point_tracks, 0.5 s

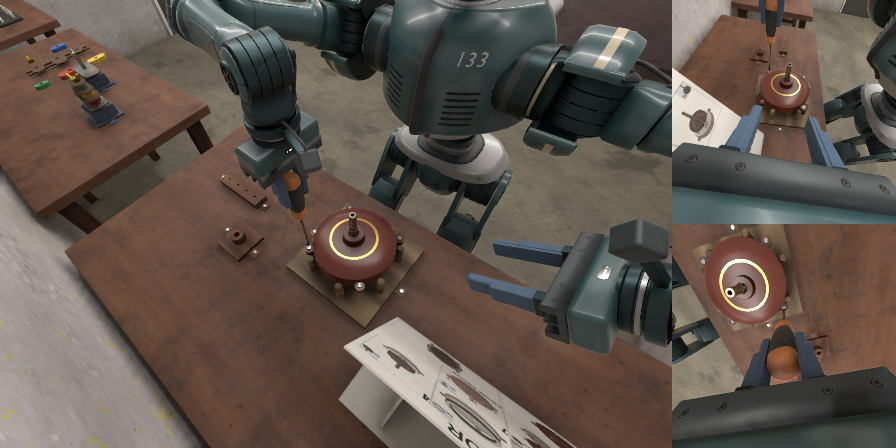R -69 -50 499, 7 56 82, -68 63 -38, 29. L 190 50 374, -59 -12 80, 68 -59 42, 54. Base. Camera 623, -8 -57 -82
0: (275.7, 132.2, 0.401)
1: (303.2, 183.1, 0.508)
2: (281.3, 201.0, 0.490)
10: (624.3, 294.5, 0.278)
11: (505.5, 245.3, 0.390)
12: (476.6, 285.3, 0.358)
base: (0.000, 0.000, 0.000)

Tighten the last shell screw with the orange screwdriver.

0: (275.6, 132.1, 0.401)
1: (289.8, 188.4, 0.505)
2: (294.5, 196.6, 0.494)
10: (624.7, 294.8, 0.278)
11: (505.7, 245.5, 0.389)
12: (476.8, 285.5, 0.358)
